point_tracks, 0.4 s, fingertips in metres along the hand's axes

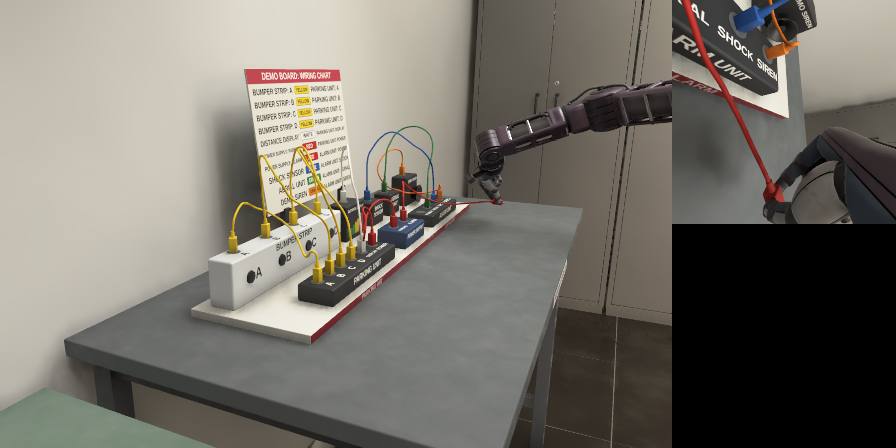R 426 -65 1508, 50 80 33, -21 -26 94, 3, tips 13 28 104, 13 48 105, 6 37 54, -9 36 48, -18 35 44. Base. Camera 396, -1 -97 -26
0: (476.1, 161.1, 1.467)
1: (496.7, 199.7, 1.497)
2: (492.7, 197.8, 1.518)
3 thumb: (0.013, 0.028, 0.104)
4 index: (0.013, 0.048, 0.105)
5 middle: (0.006, 0.037, 0.054)
6 ring: (-0.009, 0.036, 0.048)
7 little: (-0.018, 0.035, 0.044)
base: (0.000, 0.000, 0.000)

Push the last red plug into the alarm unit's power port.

0: (481.3, 147.1, 1.455)
1: (494.7, 189.9, 1.485)
2: (491.3, 188.2, 1.504)
3 thumb: (0.013, 0.039, 0.101)
4 index: (0.015, 0.037, 0.101)
5 middle: (0.006, 0.038, 0.053)
